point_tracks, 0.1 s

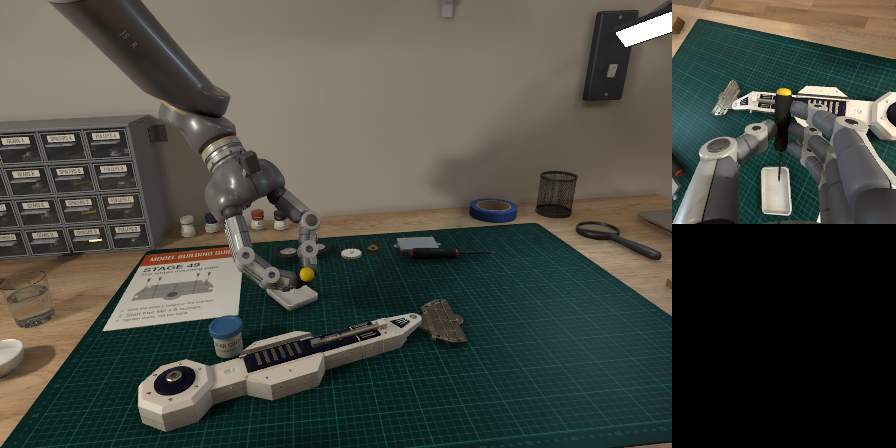R -61 64 605, 52 85 -7, -82 47 -34, 13, tips 0 -21 176, 30 16 178, 0 15 178, -30 16 178. Camera 396, -4 -93 -37
0: (248.5, 195.8, 0.613)
1: (301.7, 262.3, 0.610)
2: (281.5, 274.3, 0.599)
3: (0.000, -0.021, 0.176)
4: (0.030, 0.016, 0.178)
5: (0.000, 0.015, 0.178)
6: (-0.030, 0.016, 0.178)

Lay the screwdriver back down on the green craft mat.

0: (278.2, 192.9, 0.598)
1: (326.7, 265.0, 0.598)
2: (314.2, 272.2, 0.592)
3: (0.000, -0.007, 0.170)
4: (0.030, 0.006, 0.174)
5: (0.000, 0.007, 0.175)
6: (-0.030, 0.007, 0.175)
